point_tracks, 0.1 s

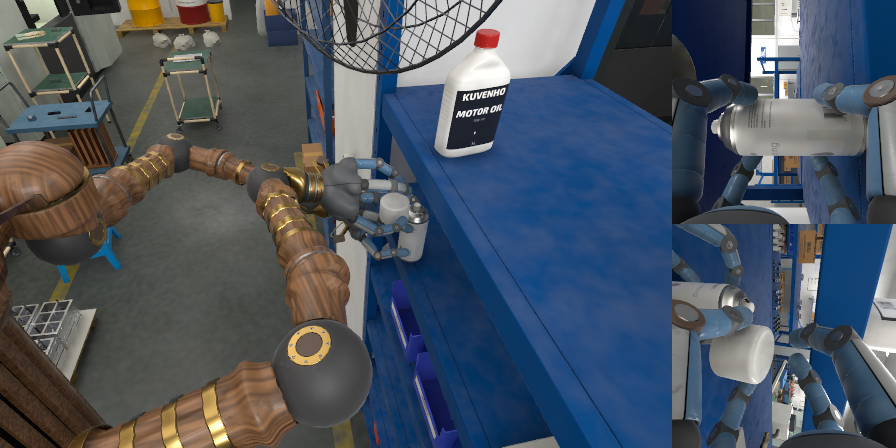R 134 -67 860, 93 2 36, 36 -11 -93, 60, tips 0 -59 179, 21 0 179, 0 21 179, -59 0 179. L 183 14 992, 89 29 -35, -31 95 -1, 91, tips 0 56 178, 53 3 178, -3 -54 178, -55 -1 178. Camera 746, -1 -76 -65
0: (345.8, 188.9, 0.817)
1: (388.4, 195.0, 0.897)
2: (407.3, 188.3, 0.823)
3: (0.000, -0.059, 0.179)
4: (0.021, 0.000, 0.179)
5: (0.000, 0.021, 0.179)
6: (-0.059, 0.000, 0.179)
10: (364.6, 214.9, 1.034)
11: (402.2, 249.8, 0.991)
12: (416.0, 207.2, 0.992)
13: (0.000, 0.056, 0.178)
14: (0.053, 0.003, 0.178)
15: (-0.003, -0.054, 0.178)
16: (-0.055, -0.001, 0.178)

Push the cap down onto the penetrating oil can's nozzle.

0: (345.5, 182.6, 0.833)
1: (388.0, 188.6, 0.911)
2: (405.2, 182.0, 0.841)
3: (0.000, -0.058, 0.179)
4: (0.015, 0.000, 0.179)
5: (0.000, 0.015, 0.179)
6: (-0.058, 0.000, 0.179)
10: (362.9, 216.4, 1.036)
11: (401.2, 248.4, 0.993)
12: (413.2, 211.6, 0.994)
13: (0.000, 0.047, 0.176)
14: (0.042, -0.004, 0.175)
15: (0.006, -0.042, 0.175)
16: (-0.042, 0.008, 0.174)
